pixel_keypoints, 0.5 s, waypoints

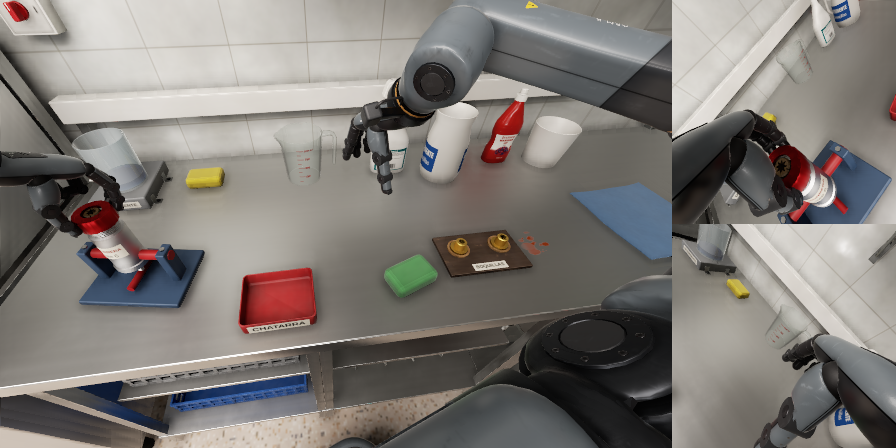R 57 -100 495, 0 70 72, -45 -64 63, 96, tips 17 -13 122, 29 106 123, 6 107 125, -18 107 121. L -404 -15 463, 0 71 70, -34 66 -67, 50, tips 15 -13 124, 27 -80 124, 6 -80 125, -13 -40 60. Base. Head -24 46. Camera 512, 0 -70 -72

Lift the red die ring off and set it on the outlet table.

R537313499549442499515392499t500500500 L204387495260498513259470483t505472495i499514498m500514497r500499497 B500500500 E501500
